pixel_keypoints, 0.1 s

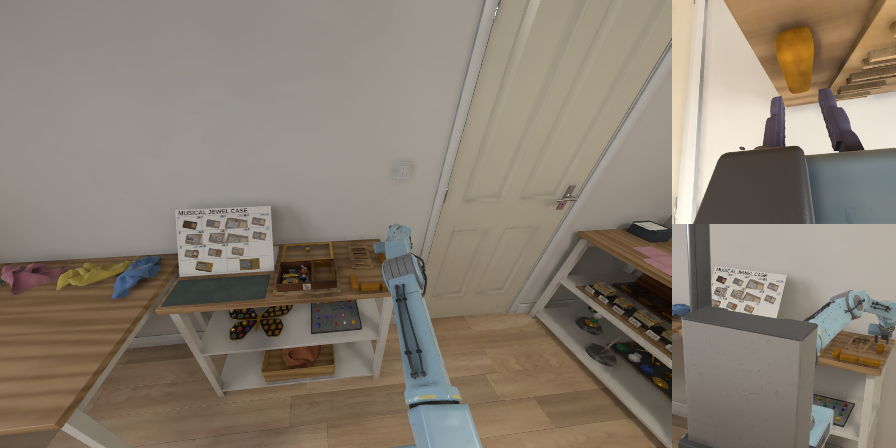R 247 138 1084, -6 48 88, -99 6 -10, 35. Base. Camera 1534, 0 -85 -52

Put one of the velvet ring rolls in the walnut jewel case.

R557529503
